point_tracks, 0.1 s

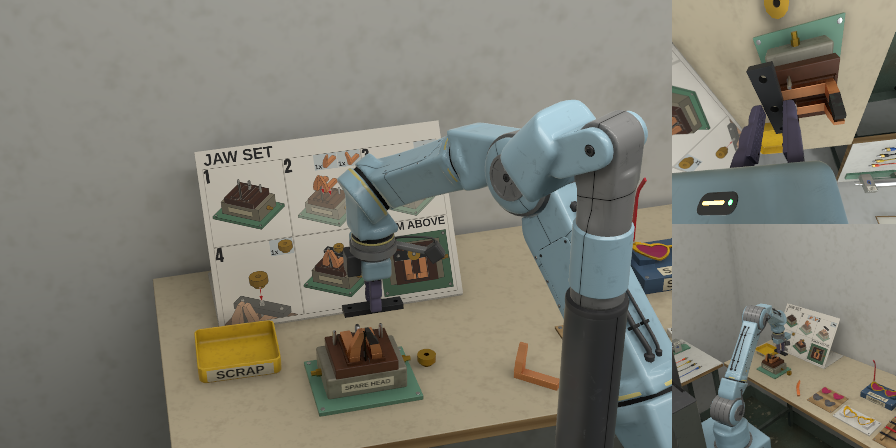R 59 118 1667, 4 87 49, 20 47 -86, 22. Base. Camera 1877, -4 -87 -50
0: (371.7, 232.0, 1.608)
1: (370.7, 293.5, 1.685)
2: (377.0, 308.1, 1.649)
base: (0.000, 0.000, 0.000)

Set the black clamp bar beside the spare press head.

0: (390.0, 236.5, 1.646)
1: (389.8, 300.1, 1.713)
2: (393.0, 307.0, 1.696)
